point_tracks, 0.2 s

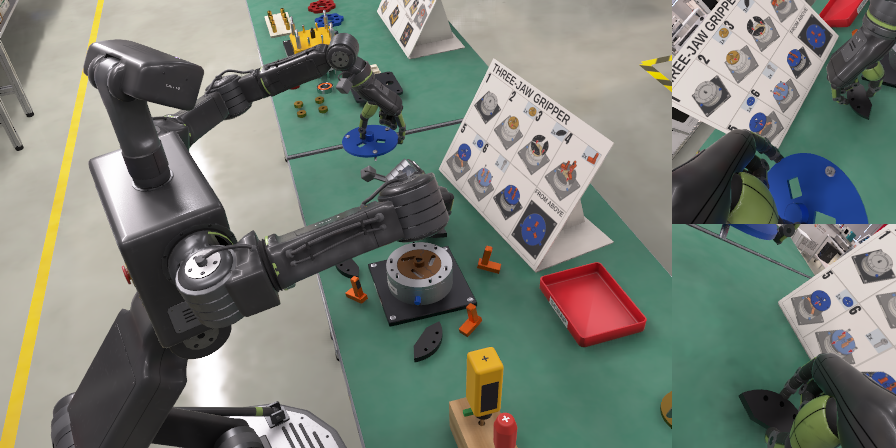R 203 2 1507, 11 78 62, 54 -57 61, 20, tips 15 22 124, 16 70 125, 7 44 63, -10 42 57, -22 41 51. L 107 -204 1583, -4 76 65, -99 -13 9, 48, tips 15 -4 125, 15 -90 126, 6 -45 63, -10 -43 56, -22 -42 51. Base. Camera 1003, -12 -77 -63
0: (424.6, 179.8, 1.433)
1: (422.0, 229.0, 1.495)
2: (430.4, 218.6, 1.519)
3: (0.015, 0.022, 0.124)
4: (0.016, 0.070, 0.125)
5: (0.007, 0.044, 0.063)
6: (-0.010, 0.042, 0.057)
7: (-0.022, 0.041, 0.051)
10: (385.6, 90.2, 1.505)
11: (366.5, 134.0, 1.586)
12: (395.6, 137.5, 1.580)
13: (0.015, -0.004, 0.125)
14: (0.015, -0.090, 0.126)
15: (0.006, -0.045, 0.063)
16: (-0.010, -0.043, 0.056)
17: (-0.022, -0.042, 0.051)
base: (0.000, 0.000, 0.000)

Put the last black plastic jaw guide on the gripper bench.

0: (424.3, 184.9, 1.440)
1: (423.8, 231.6, 1.507)
2: (429.0, 225.0, 1.522)
3: (0.016, 0.035, 0.121)
4: (0.017, 0.058, 0.122)
6: (-0.010, 0.043, 0.056)
7: (-0.021, 0.042, 0.051)
10: (386.0, 90.1, 1.503)
11: (369.8, 134.2, 1.584)
12: (392.6, 137.0, 1.579)
13: (0.016, -0.024, 0.124)
14: (0.016, -0.068, 0.125)
16: (-0.011, -0.043, 0.056)
17: (-0.021, -0.041, 0.052)
